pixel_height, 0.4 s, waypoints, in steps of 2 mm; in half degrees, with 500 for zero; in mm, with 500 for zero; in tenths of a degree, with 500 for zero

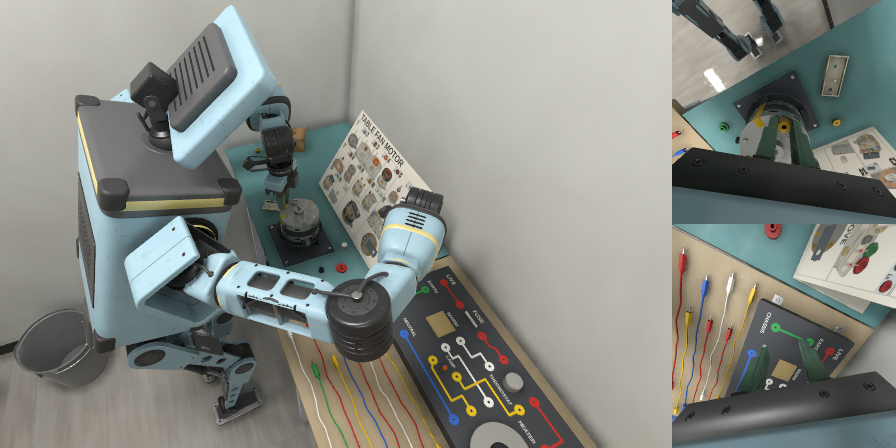R 192 781 558, 0 100 -1, 48 1 88, 42. L -128 799 789, 0 100 0, 29 0 96, 18. Base. Camera 1794, 2 75 66, 100 -3 0

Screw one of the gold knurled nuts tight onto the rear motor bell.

R405266506 L283201498499610500482 B500500500
